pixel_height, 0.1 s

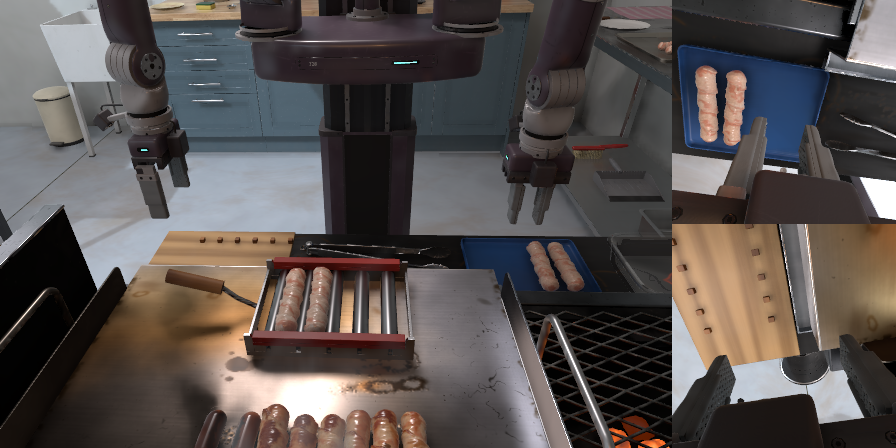R -299 402 712, 0 100 0, -7 0 -100, 94. L 310 449 689, -1 100 0, -100 -1 9, 31. Base. Camera 625, -2 55 83, 100 3 0

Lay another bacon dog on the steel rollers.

R170194223 L542214158500501499500 B500500500
